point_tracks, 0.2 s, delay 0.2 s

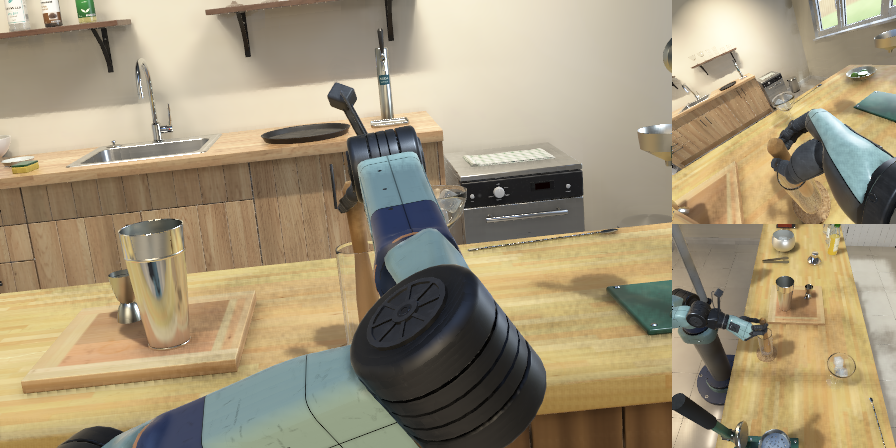R 28 -29 1164, -49 39 78, 73 -30 61, 19, tips 16 28 124, 22 62 126, 7 62 125, -10 43 56, -22 41 51. Camera 469, -11 -97 -24
0: (406.0, 160.3, 1.071)
1: (345.5, 205.3, 1.152)
2: (366.5, 196.8, 1.176)
3: (0.016, 0.028, 0.124)
4: (0.022, 0.062, 0.126)
5: (0.007, 0.062, 0.125)
6: (-0.010, 0.043, 0.056)
7: (-0.022, 0.041, 0.051)

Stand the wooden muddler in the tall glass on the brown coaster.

0: (407.6, 179.6, 1.077)
1: (351.6, 221.4, 1.163)
2: (364.3, 216.1, 1.177)
3: (0.016, 0.066, 0.107)
4: (0.020, 0.040, 0.117)
5: (0.006, 0.046, 0.118)
7: (-0.021, 0.041, 0.051)
